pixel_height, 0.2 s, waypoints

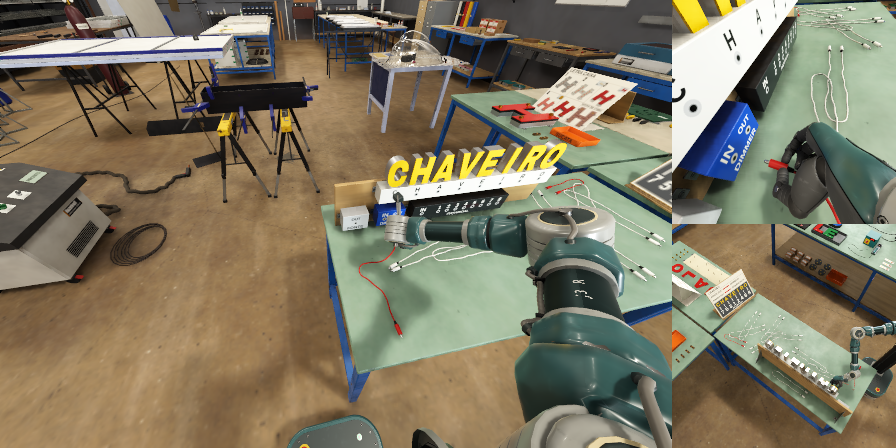R 207 622 545, -31 78 54, 95 28 15, 1, tips 17 34 106, 19 56 108, 7 44 65, -10 42 58, -22 41 53. Base. Head -11 46. Camera 666, 0 72 70, 100 0 0

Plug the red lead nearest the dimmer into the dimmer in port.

R389232042500497502499t500503498i501495497m500500500r500499501l500500500 B500500500 E500500
